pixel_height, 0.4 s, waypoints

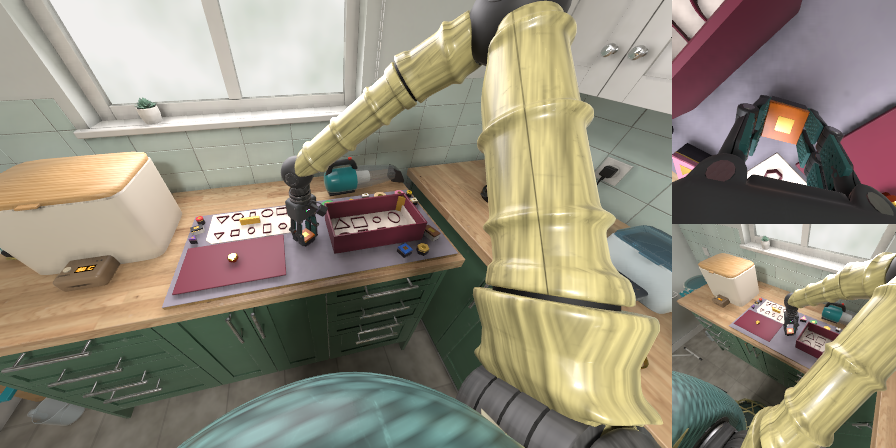R -104 537 543, 0 100 0, -67 0 -74, 45. Base. Head -20 42. Camera 581, 0 67 74, 100 0 0

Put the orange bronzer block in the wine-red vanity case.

R303223088501500500490 B500500500
